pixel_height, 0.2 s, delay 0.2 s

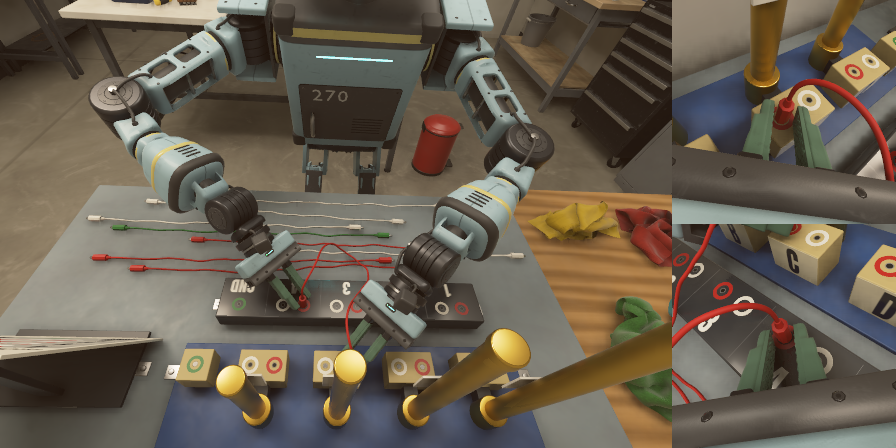R -46 538 264, 60 60 -52, -66 0 -75, 20. L 54 521 149, -60 53 -60, -71 1 71, 20. Base. Camera 593, 4 76 64, 100 -5 0

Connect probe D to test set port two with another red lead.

R278269103506494515500 L377327111511509476500
